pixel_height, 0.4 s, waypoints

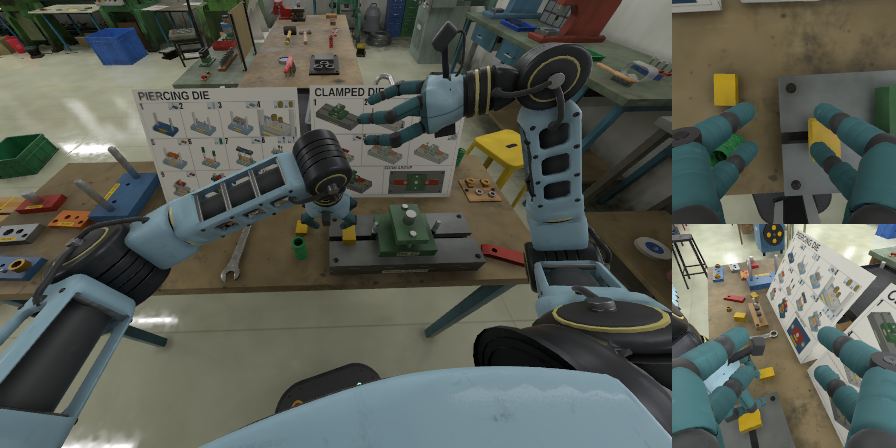R 65 192 378, -88 38 28, 30 0 95, 53, tips 19 -35 131, 19 34 131, -19 34 131, -19 -34 131. L -15 397 328, 2 94 35, 100 -1 -3, 46, tips 19 31 131, 19 -31 131, -19 -31 131, -19 31 131. Base. Camera 503, 0 79 61, 100 0 0

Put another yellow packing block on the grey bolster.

R299098349497503491503t500499500i500502500m500502500r500498500 L271219098489517501501t500500500i500499500m500499500r500501500 B500500500
